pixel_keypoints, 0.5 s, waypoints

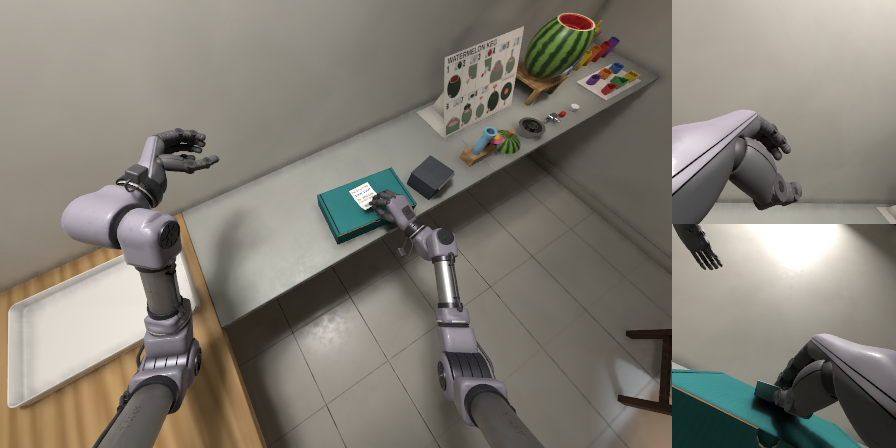R 124 -66 784, -62 -27 73, -24 -83 -51, 0, tips 15 40 124, 21 50 125, 5 52 125, -12 56 121, -28 48 109. L -277 -157 505, 64 -33 69, 61 77 -19, 40, tips 15 -19 125, 23 -74 126, 5 -74 126, -13 -75 121, -34 -75 109. Base. Camera 1543, 0 -44 -90

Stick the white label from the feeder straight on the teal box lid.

R563487494535474498534466499t501506498i499493497m500498498r500500500l500500500 L300400500377405499361372501t500500500i500501500m500501500r500500500l500501500 B500500500
